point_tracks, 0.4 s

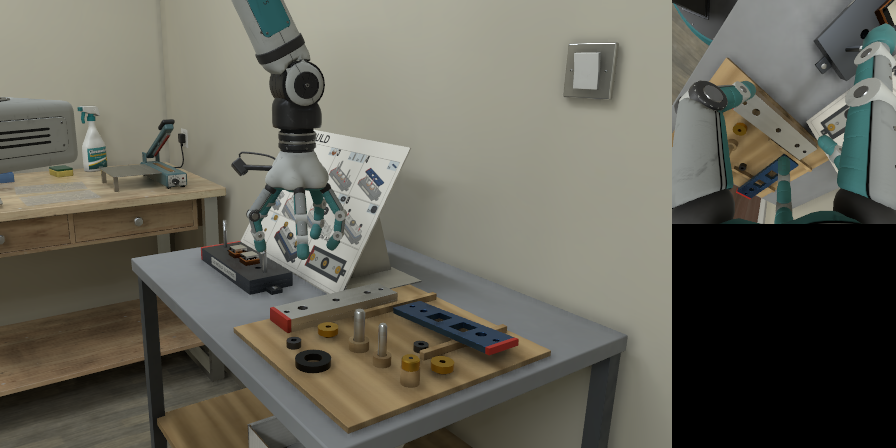R -63 25 1004, -1 96 26, 90 -10 41, 100, tips 0 -63 147, 110 -36 132, 32 44 146, -33 46 147, -112 -36 129. Base. Camera 413, 1 -97 -26
0: (296.4, 166.8, 0.972)
1: (262.3, 242.5, 0.979)
2: (329.7, 234.3, 1.029)
3: (0.000, -0.063, 0.147)
4: (0.110, -0.036, 0.132)
5: (0.032, 0.044, 0.146)
6: (-0.033, 0.046, 0.147)
7: (-0.112, -0.036, 0.129)
base: (0.000, 0.000, 0.000)

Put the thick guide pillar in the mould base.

0: (317.4, 173.8, 0.918)
1: (291.4, 253.2, 0.929)
2: (342.4, 245.5, 0.969)
3: (0.000, -0.049, 0.147)
4: (0.112, -0.037, 0.130)
5: (0.021, 0.029, 0.147)
6: (-0.022, 0.030, 0.147)
7: (-0.113, -0.036, 0.129)
